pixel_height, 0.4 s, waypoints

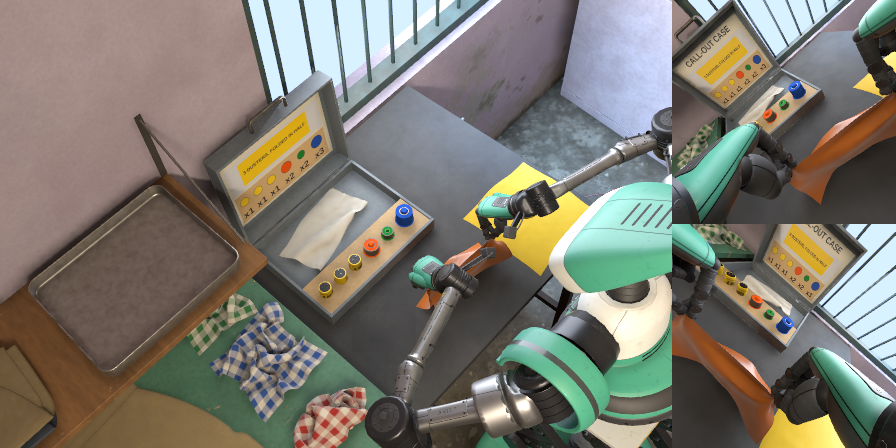R 212 1636 1031, -3 100 -5, -80 0 60, 0, tips 14 37 123, 25 44 124, 3 45 122, -10 43 56, -22 42 51. L 71 1640 897, 4 100 3, 60 1 -80, 0, tips 14 -41 122, 25 -47 125, 6 -52 121, -10 -43 56, -22 -41 51. Base. Camera 1751, -8 83 55, 100 10 0

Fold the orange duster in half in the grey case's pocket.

R484222144501500501500t504524490i494490495m502494497r500500499l500500500 L429274141501501500500t504481491i494514493m500504498r499500499l500500500 B500500500
